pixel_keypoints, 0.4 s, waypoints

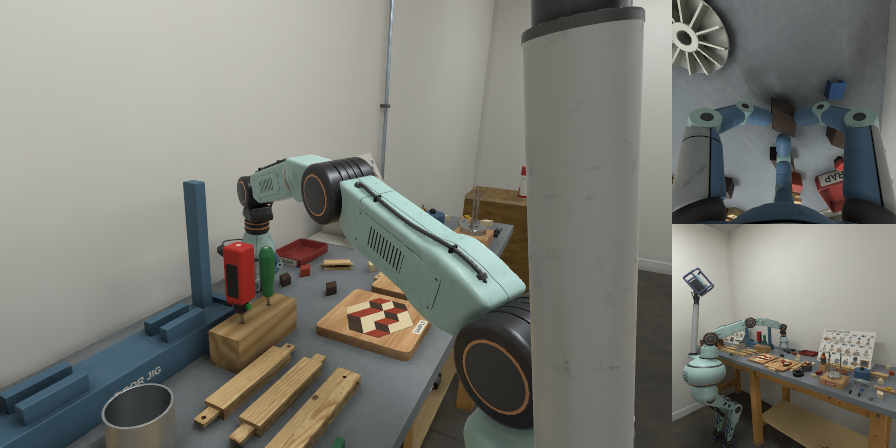R -201 154 1098, -6 93 37, -11 -37 92, 28, tips 0 -23 132, 19 10 133, -19 10 133. Base. Camera 487, 2 -96 -29

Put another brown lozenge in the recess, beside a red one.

R427503492427573498427564486t500501499i497498498m503499498 B500500500
